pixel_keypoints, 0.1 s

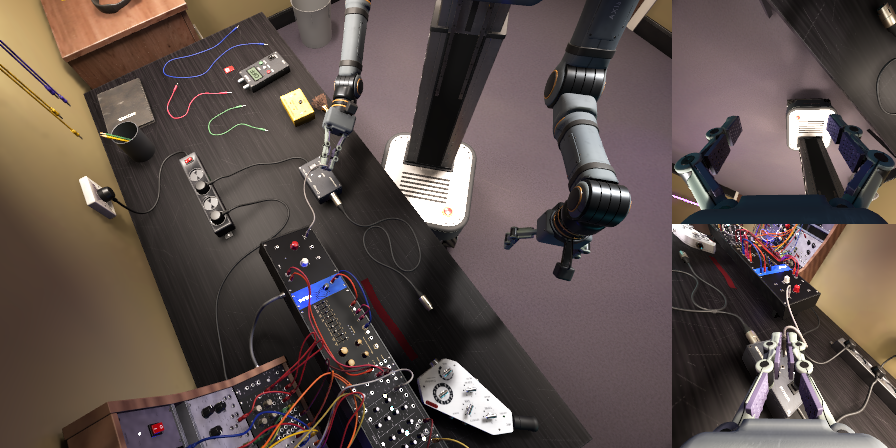R -22 -163 969, -25 96 -16, -91 -29 -29, 6. L 427 57 777, 7 39 92, -97 -20 16, 106. Camera 920, -7 -39 -92

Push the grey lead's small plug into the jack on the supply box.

R504350507491409499485405505 L725507500666529500728548500
